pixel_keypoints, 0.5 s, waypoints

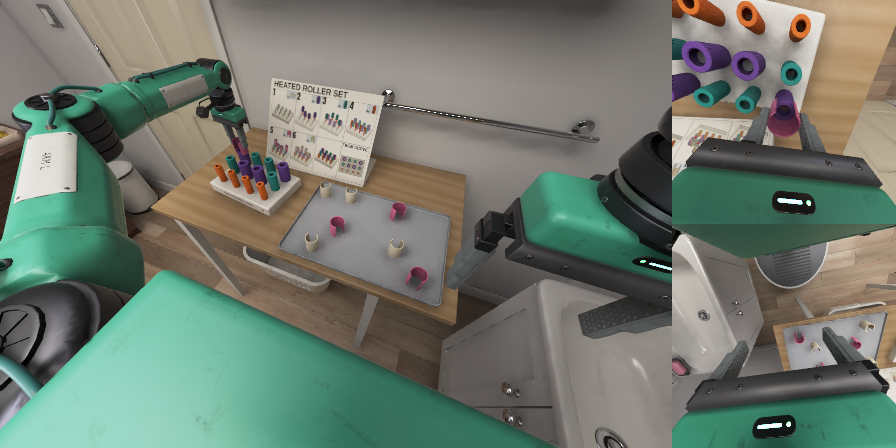R 179 71 216, -1 63 78, -92 -30 24, 110. L -342 -287 789, 0 63 78, -87 -38 32, 43. Camera 559, 0 -63 -77

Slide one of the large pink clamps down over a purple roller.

R826487501 L396348554402393545412399550
